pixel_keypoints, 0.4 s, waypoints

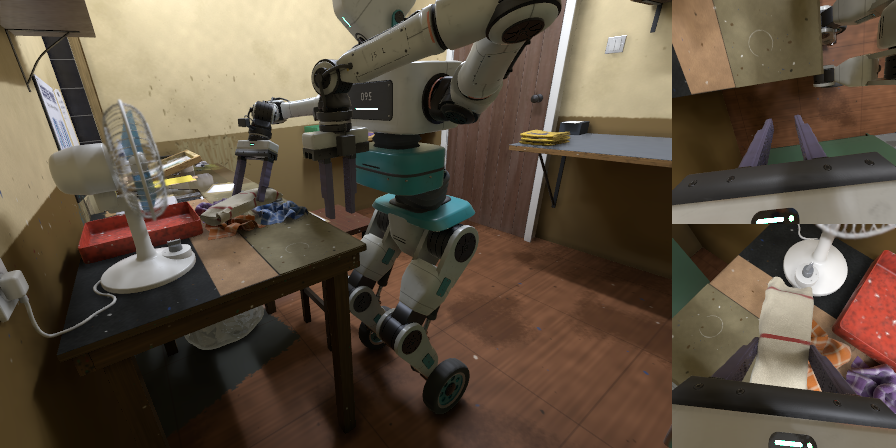R -264 -84 958, -17 98 -5, -87 -13 48, 88. L 9 -31 687, 6 92 38, 84 -25 48, 40. Base. Camera 1134, -6 -92 -38

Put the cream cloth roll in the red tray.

R404397535403455538387449548 L500394500 B500500500
